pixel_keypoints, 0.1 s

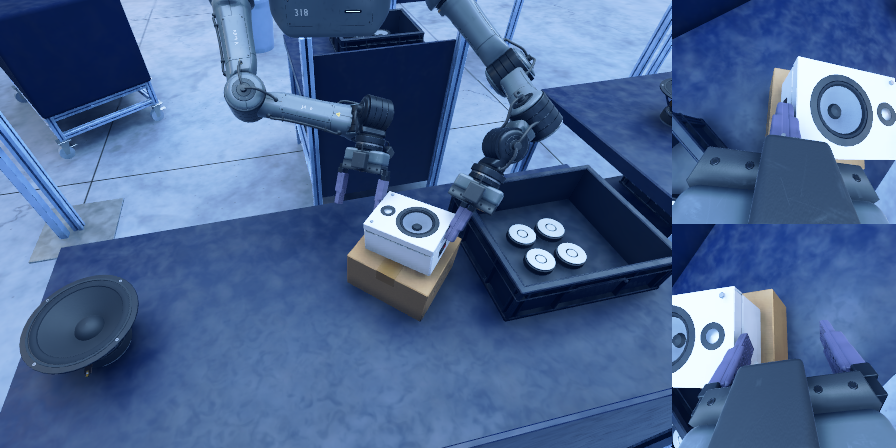R 52 -50 884, -18 97 14, -88 -22 43, 90. L 242 24 787, -46 87 18, -78 -49 38, 0. Base. Camera 788, -2 -68 -73

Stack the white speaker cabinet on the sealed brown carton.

R533394500548476494503464499 L637443512600512515609520515 B500500500
